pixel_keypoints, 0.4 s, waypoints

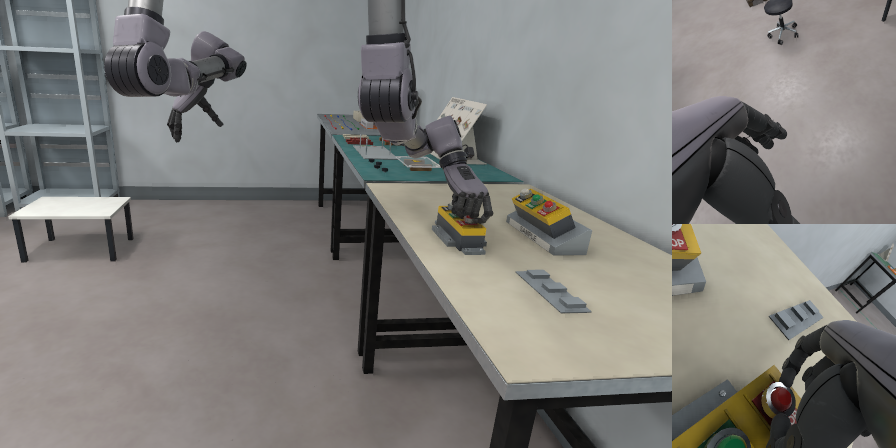R 317 -4 1083, -4 94 34, 46 31 -83, 14, tips 15 26 108, 22 64 110, 5 45 63, -12 43 56, -28 40 51. L -382 -266 1258, 19 76 62, 96 -27 4, 96, tips 15 12 123, 26 -105 124, 5 -106 125, -16 -106 122, -40 -102 103. Base. Camera 1211, 4 -94 -34

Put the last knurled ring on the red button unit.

R638424499624495493640498506t499497500i500502500m500500500r500500500l500500500 L346295500 B500500500
